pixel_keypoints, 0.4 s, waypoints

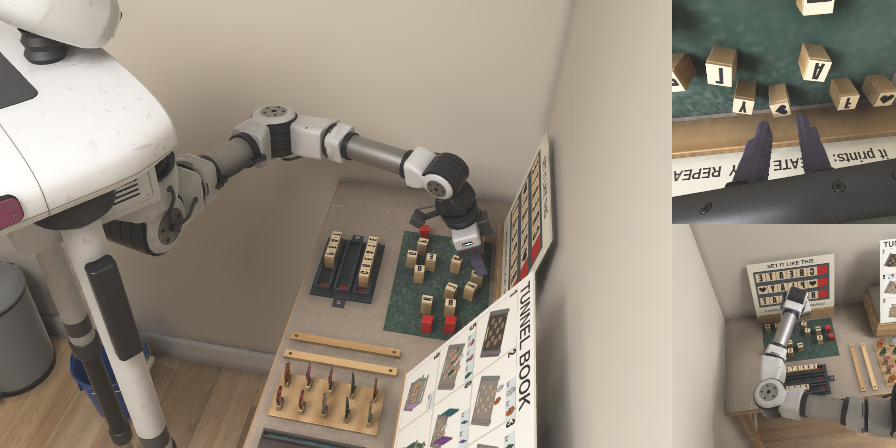R 280 76 1309, 39 72 57, 6 -64 76, 26. Base. Camera 966, 0 -76 -65

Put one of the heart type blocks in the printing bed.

R621510515640585515638561514 B500500500
